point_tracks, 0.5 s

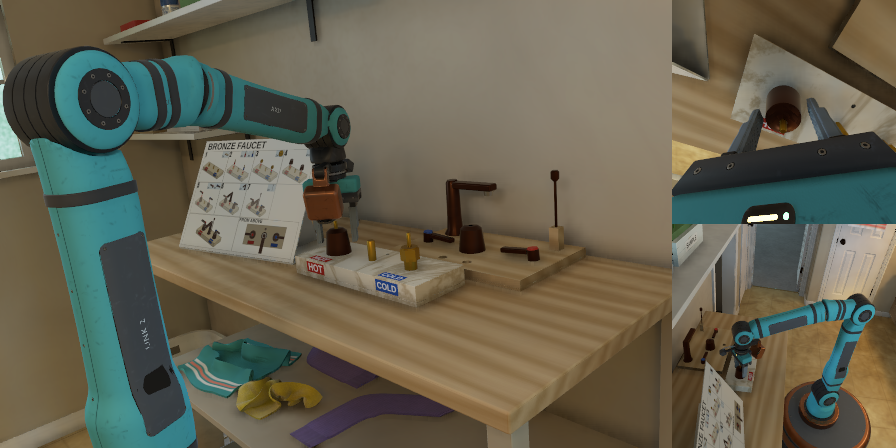R 3 25 1209, 11 97 23, 97 -6 -21, 62. Base. Camera 382, -11 -97 -23
0: (329.9, 177.9, 1.181)
1: (317.3, 236.1, 1.217)
2: (355.9, 233.8, 1.200)
base: (0.000, 0.000, 0.000)

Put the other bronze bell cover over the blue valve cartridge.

0: (331.6, 152.5, 1.168)
1: (318.9, 212.0, 1.205)
2: (358.0, 209.4, 1.187)
